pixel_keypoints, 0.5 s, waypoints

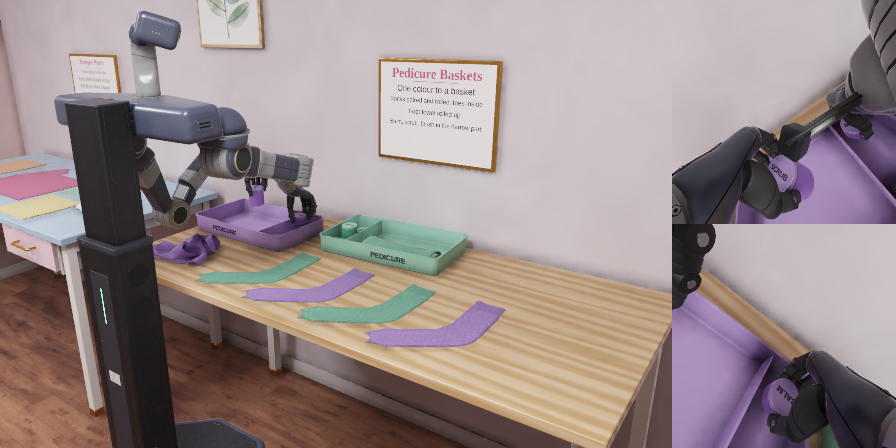R -133 -24 2195, 2 95 32, 63 -26 73, 45, tips 15 17 124, 21 77 125, 4 76 126, -12 69 121, -27 72 109. L -286 -123 2204, 7 93 37, -60 34 -73, 47, tips 15 -16 124, 21 -77 125, 4 -79 126, -12 -72 122, -28 -74 109. Base. Camera 751, -2 -95 -32

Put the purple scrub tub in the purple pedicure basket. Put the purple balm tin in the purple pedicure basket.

R461454505458504507467498502t501520496i499487498m500492498r500500500l500500500 L417400500415451502426445497t500480496i500511499m500507499r500500500l500500500 B500500500
